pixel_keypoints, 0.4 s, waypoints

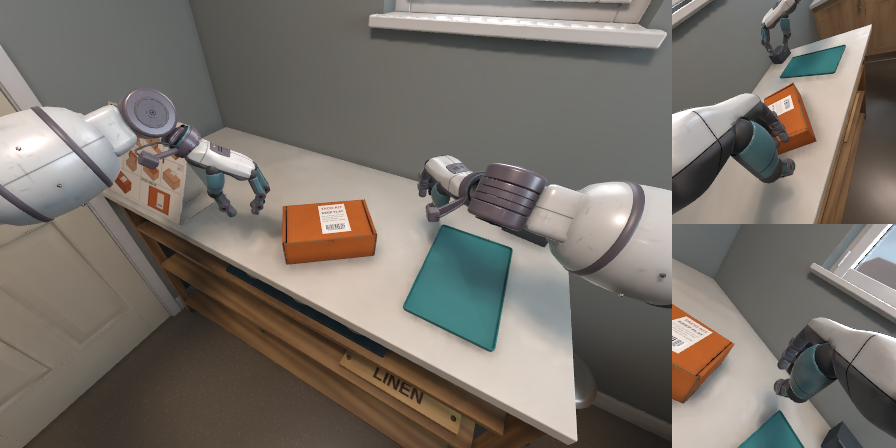R 222 -61 665, 2 37 93, -13 -92 37, 20, tips 21 38 153, 30 77 154, 6 78 154. L -217 -38 652, 0 74 67, -95 20 -23, 32, tips 21 -32 153, 30 -84 154, 6 -84 154. Base. Head -2 42. Camera 1465, 0 -75 -67

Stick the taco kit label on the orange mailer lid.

done
